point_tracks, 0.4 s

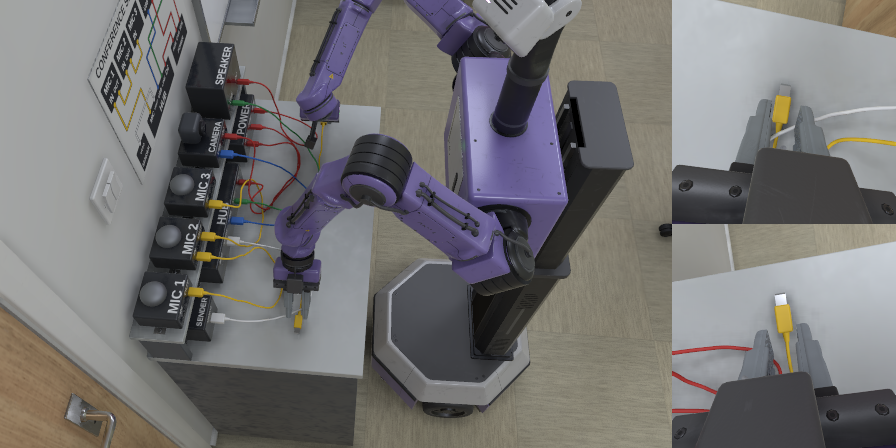R -35 -279 1583, 4 1 100, 100 6 -4, 25. L -84 188 1310, -3 87 50, -100 -7 6, 25. Base. Camera 1271, -1 -51 -86
0: (318.5, 107.6, 1.463)
1: (313.2, 116.3, 1.584)
2: (330.2, 117.1, 1.582)
10: (296.6, 263.5, 1.250)
11: (286.2, 308.8, 1.311)
12: (306.6, 310.5, 1.308)
base: (0.000, 0.000, 0.000)

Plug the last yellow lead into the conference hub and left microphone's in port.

0: (318.7, 109.7, 1.491)
1: (313.9, 118.1, 1.612)
2: (330.6, 119.1, 1.610)
10: (297.1, 273.6, 1.270)
11: (286.9, 317.8, 1.331)
12: (307.0, 319.5, 1.328)
